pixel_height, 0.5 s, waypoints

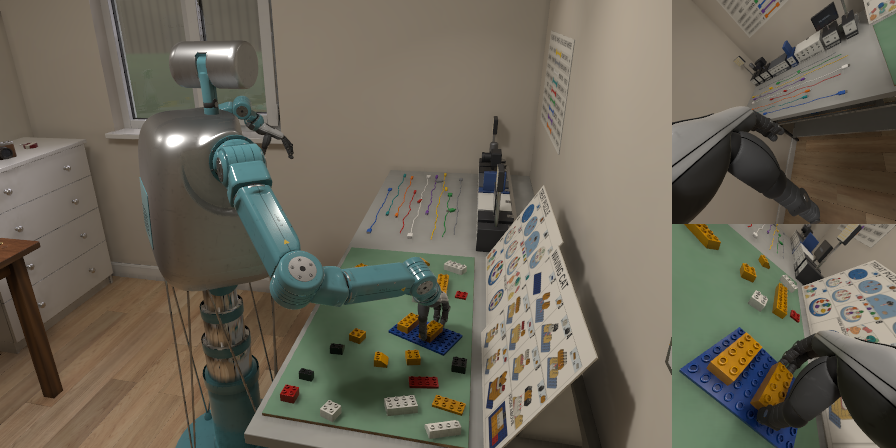R 216 745 1085, 1 100 -1, 63 0 78, 58, tips 16 8 124, 24 81 125, 7 80 125. L -240 504 1859, 0 100 0, -90 0 -43, 96, tips 15 12 123, 21 -106 124, 4 -106 125. Base. Camera 781, -1 39 92, 100 3 0

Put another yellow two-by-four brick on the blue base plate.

R431328034500500501485t501531495i499487499m499488497 L276157276500500500500 B500500500
